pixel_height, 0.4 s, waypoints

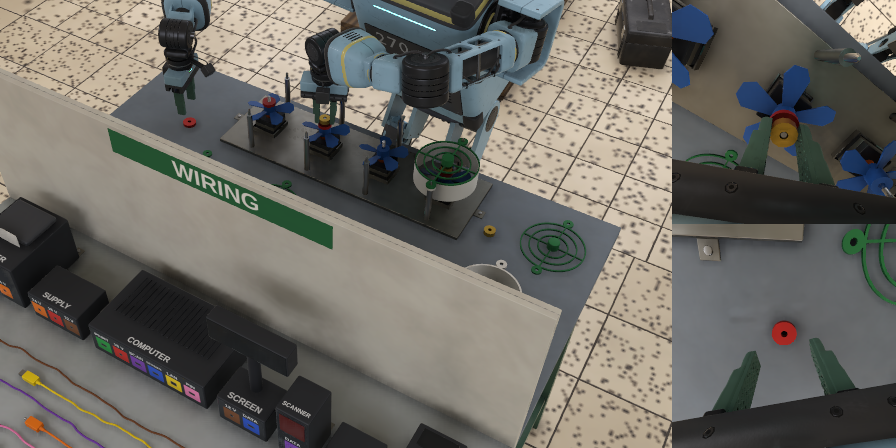R -368 1374 1717, 0 100 0, -26 0 -97, 54. L -11 1332 1611, 0 100 0, 99 0 -14, 26. Base. Camera 1445, 1 73 69, 100 -1 0

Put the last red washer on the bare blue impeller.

R186101071501500500500 L324117113500602500490 B500500500
